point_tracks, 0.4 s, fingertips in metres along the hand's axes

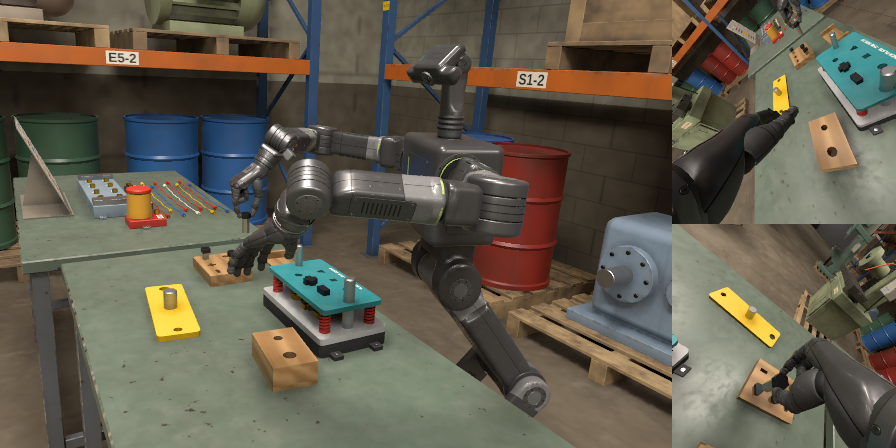R -246 -31 1514, -5 96 27, -87 9 -48, 10, tips 15 30 124, 15 64 126, 6 45 63, -10 42 56, -22 42 51. L -106 107 978, -5 96 27, 64 24 -73, 23, tips 69 -88 86, 31 -122 114, 6 -130 121, -20 -123 115, -44 -104 100. Base. Camera 589, 5 -96 -27
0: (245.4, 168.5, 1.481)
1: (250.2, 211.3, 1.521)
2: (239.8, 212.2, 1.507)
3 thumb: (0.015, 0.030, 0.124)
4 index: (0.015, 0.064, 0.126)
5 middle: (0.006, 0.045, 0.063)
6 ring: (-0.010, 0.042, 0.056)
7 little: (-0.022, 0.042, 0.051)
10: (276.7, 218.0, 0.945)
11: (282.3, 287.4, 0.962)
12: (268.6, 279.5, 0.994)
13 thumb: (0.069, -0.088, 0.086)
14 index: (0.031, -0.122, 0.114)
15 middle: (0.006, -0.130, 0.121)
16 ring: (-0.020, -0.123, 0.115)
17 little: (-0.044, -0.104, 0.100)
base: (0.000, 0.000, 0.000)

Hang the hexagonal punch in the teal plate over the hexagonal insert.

0: (266.8, 176.4, 1.397)
1: (269.5, 221.7, 1.434)
2: (262.3, 222.4, 1.425)
3 thumb: (0.016, 0.044, 0.120)
4 index: (0.017, 0.050, 0.121)
6 ring: (-0.011, 0.042, 0.057)
10: (276.7, 218.2, 0.945)
11: (282.2, 287.6, 0.962)
12: (268.6, 279.7, 0.993)
13 thumb: (0.069, -0.088, 0.087)
14 index: (0.031, -0.122, 0.115)
17 little: (-0.044, -0.103, 0.100)
